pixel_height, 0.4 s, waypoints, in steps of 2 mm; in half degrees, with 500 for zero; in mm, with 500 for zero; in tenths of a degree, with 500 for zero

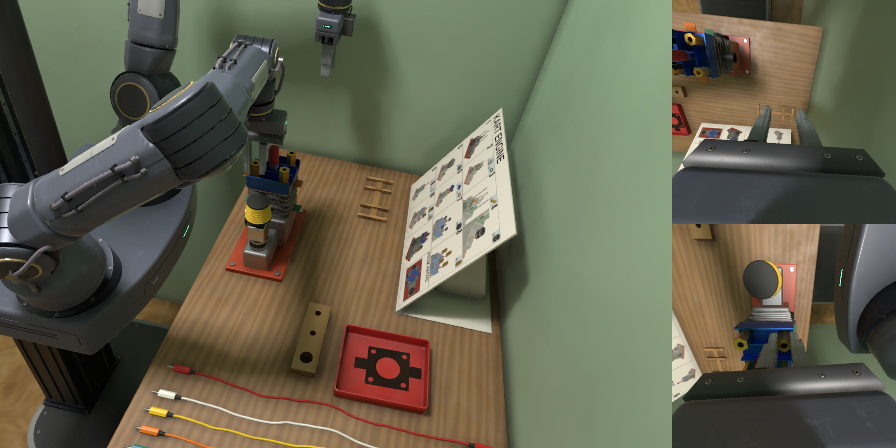R -96 604 805, 0 100 0, -100 0 10, 17. L 33 489 1025, 0 100 0, 19 0 98, 36. Base. Camera 1623, 7 68 73, 99 -10 0

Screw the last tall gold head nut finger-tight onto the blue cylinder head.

R255164510500604500483 L327065567 B500500500
